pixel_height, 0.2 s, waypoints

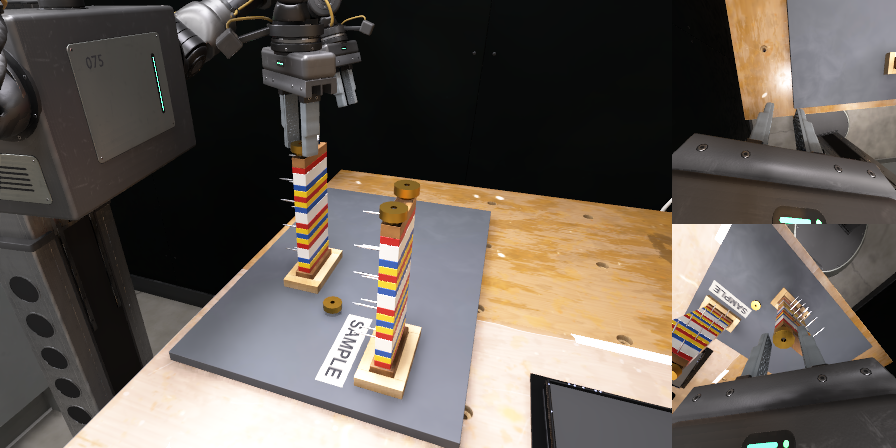R -51 185 580, 0 100 0, -58 0 81, 38. L 23 217 993, 24 95 -18, -62 0 -79, 29. Base. Camera 436, 0 48 88, 100 1 0

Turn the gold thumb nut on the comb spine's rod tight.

R299142251500440500500 L346099219 B500500500
